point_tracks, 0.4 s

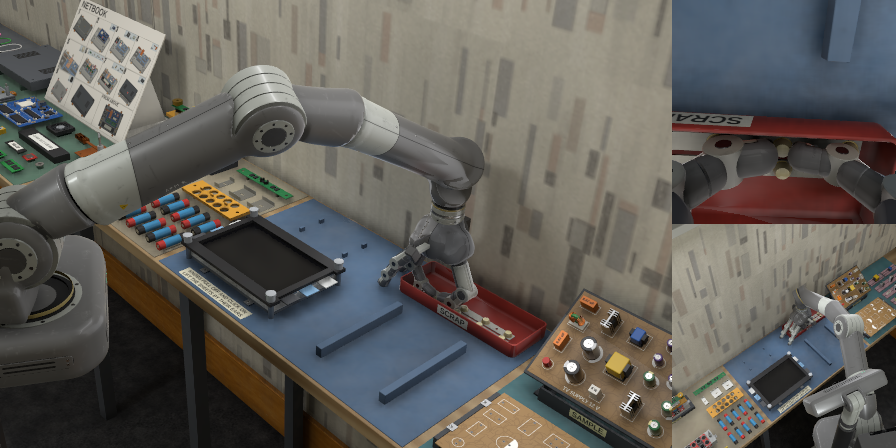R 186 139 1539, -5 86 50, -69 -39 61, 6, tips 0 -17 158, 30 105 171, 0 13 160, -30 113 167. Base. Camera 899, 3 -86 -50
0: (442.4, 242.6, 1.478)
1: (440.7, 300.9, 1.531)
2: (429.8, 294.5, 1.547)
3: (0.000, -0.017, 0.158)
4: (0.030, 0.105, 0.171)
5: (0.000, 0.013, 0.160)
6: (-0.030, 0.113, 0.167)
base: (0.000, 0.000, 0.000)

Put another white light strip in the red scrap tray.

0: (442.1, 243.8, 1.480)
1: (439.9, 301.6, 1.533)
2: (430.3, 296.0, 1.547)
3: (0.000, -0.016, 0.158)
5: (0.000, 0.012, 0.160)
6: (-0.030, 0.114, 0.167)
